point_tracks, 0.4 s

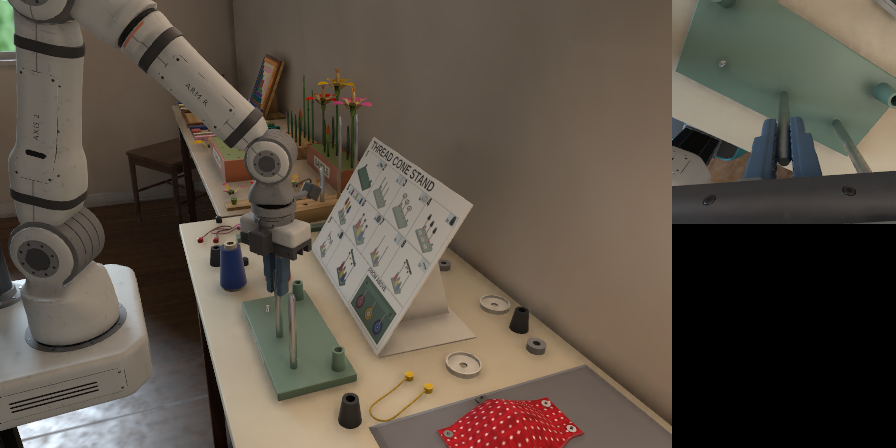R -97 103 875, -1 91 41, 82 24 -52, 11. Base. Camera 576, 1 -91 -41
0: (273.5, 218.7, 0.826)
1: (269.6, 281.9, 0.883)
2: (283.7, 287.4, 0.867)
base: (0.000, 0.000, 0.000)

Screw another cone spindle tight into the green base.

0: (273.2, 218.4, 0.825)
1: (277.0, 281.2, 0.883)
2: (276.3, 287.4, 0.865)
